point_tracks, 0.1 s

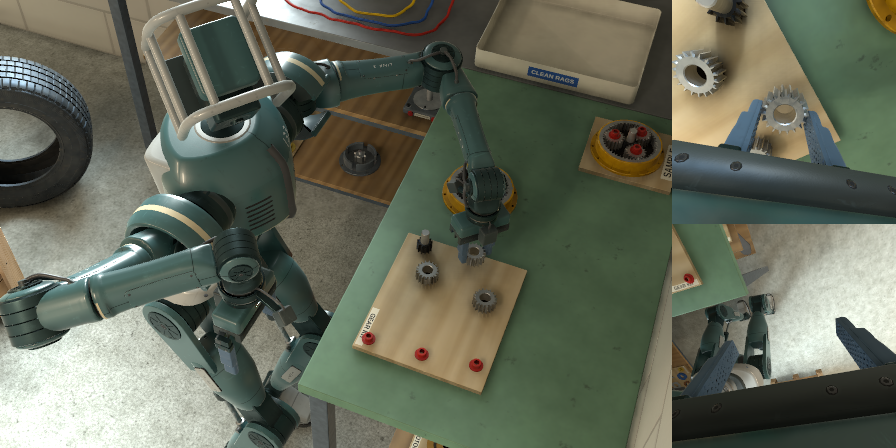R -135 179 1382, 2 65 76, -43 69 -58, 110. L 291 59 1830, 2 65 76, 93 -29 22, 48. Base. Camera 1500, -2 -65 -76
0: (242.1, 291.2, 1.291)
1: (269.1, 305.2, 1.420)
2: (228.9, 368.2, 1.344)
10: (480.4, 213.7, 1.738)
11: (488.5, 246.6, 1.837)
12: (459.5, 256.1, 1.822)
base: (0.000, 0.000, 0.000)

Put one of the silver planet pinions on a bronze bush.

0: (242.0, 290.9, 1.291)
1: (269.0, 304.9, 1.420)
2: (228.8, 367.9, 1.345)
10: (481.9, 195.2, 1.745)
11: (487.7, 230.1, 1.842)
12: (463.4, 237.5, 1.830)
